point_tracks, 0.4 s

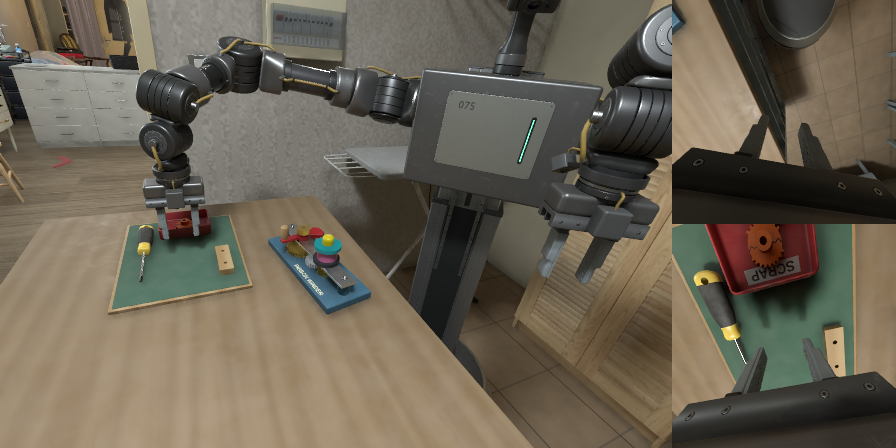R -345 16 737, -10 87 49, 92 -11 38, 50. L 330 66 477, -8 88 47, 98 15 -11, 42. Base. Camera 462, 8 -88 -47
0: (172.7, 179.8, 0.679)
1: (162.7, 231.9, 0.724)
2: (197.2, 228.1, 0.751)
10: (602.1, 192.4, 0.421)
11: (586.7, 272.7, 0.474)
12: (541.2, 265.6, 0.481)
base: (0.000, 0.000, 0.000)

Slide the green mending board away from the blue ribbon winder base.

0: (212.4, 187.2, 0.693)
1: (201.0, 238.5, 0.737)
2: (233.5, 234.3, 0.764)
10: (602.8, 192.8, 0.420)
11: (587.1, 273.1, 0.474)
12: (541.7, 266.0, 0.480)
